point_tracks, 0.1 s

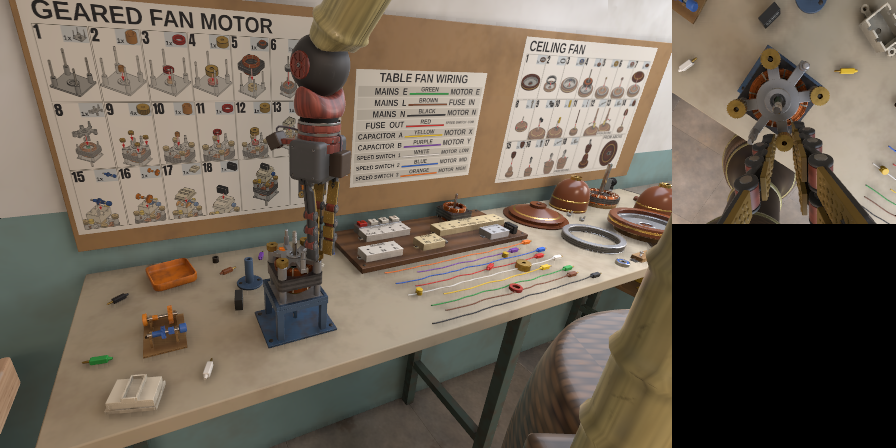R -31 35 621, -3 91 41, 46 -35 82, 18. Camera 459, 4 -91 -41
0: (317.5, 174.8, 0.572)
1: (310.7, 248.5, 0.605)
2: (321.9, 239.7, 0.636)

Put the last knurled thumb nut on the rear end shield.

0: (316.9, 176.9, 0.573)
1: (307.7, 252.2, 0.600)
2: (323.4, 239.8, 0.643)
